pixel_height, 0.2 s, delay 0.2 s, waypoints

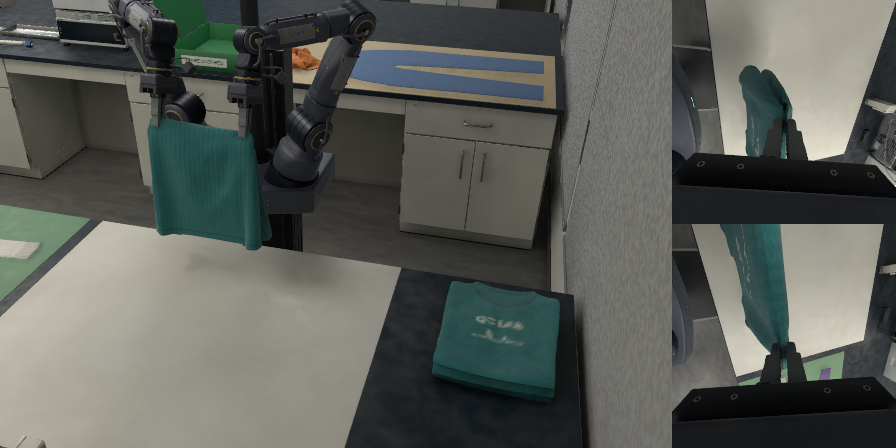R -456 700 1610, -9 94 -33, -24 -34 -91, 7. L -227 702 1549, -10 94 -33, -25 -34 -91, 6. Base. Camera 1128, 0 53 85, 100 0 0

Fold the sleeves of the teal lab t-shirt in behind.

R156121428500500499497 L243132427501500500498 B501500500
